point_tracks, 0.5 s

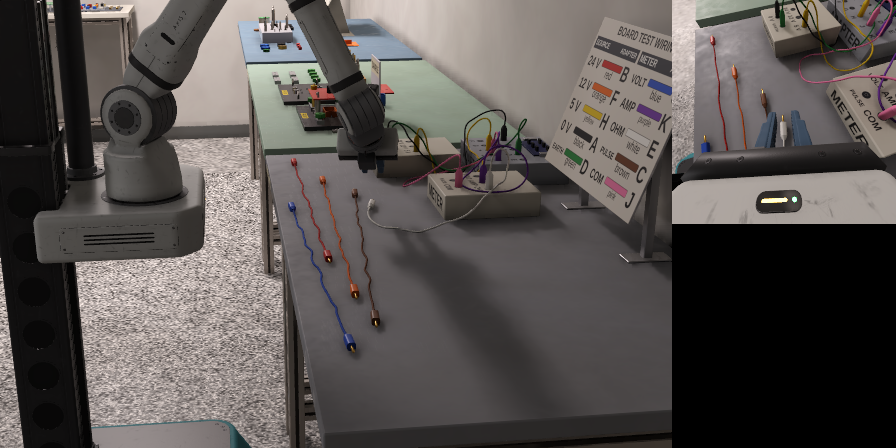R 72 -113 1909, 13 37 92, 99 1 -14, 20. Base. Camera 590, -1 -95 -32
0: (365.6, 137.4, 1.799)
1: (361.4, 165.2, 1.912)
2: (381.9, 165.2, 1.906)
base: (0.000, 0.000, 0.000)

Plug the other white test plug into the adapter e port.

0: (365.9, 143.2, 1.805)
1: (361.3, 170.1, 1.918)
2: (381.7, 170.7, 1.912)
